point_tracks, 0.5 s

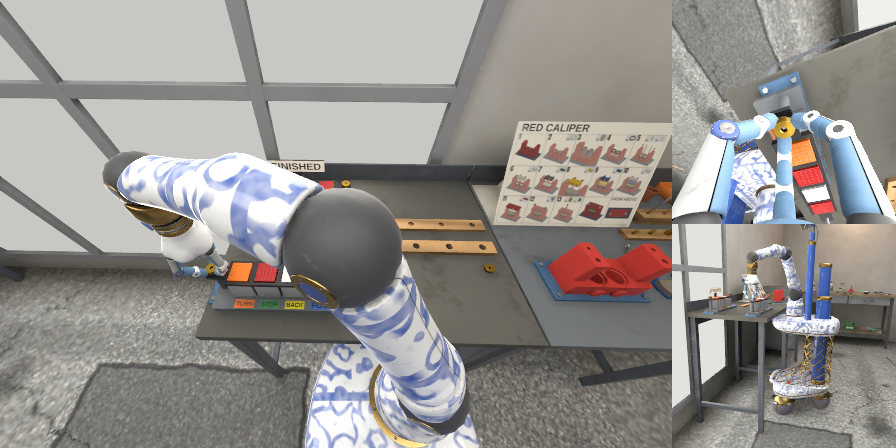R -277 97 527, 0 64 77, 79 -47 39, 18, tips 0 -17 146, 15 9 146, -15 9 146. Base. Head 0 50. Camera 1441, 0 -64 -77
0: (183.8, 233.8, 0.435)
1: (201.6, 271.4, 0.520)
2: (218.7, 262.0, 0.535)
3: (0.000, -0.017, 0.146)
4: (0.015, 0.009, 0.146)
5: (-0.015, 0.009, 0.146)
base: (0.000, 0.000, 0.000)
head: (0.002, 0.874)

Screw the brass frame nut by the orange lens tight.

0: (184.2, 233.1, 0.434)
1: (205.8, 264.9, 0.528)
2: (215.0, 267.6, 0.524)
3: (0.000, -0.001, 0.138)
4: (-0.006, -0.001, 0.134)
5: (0.005, -0.005, 0.133)
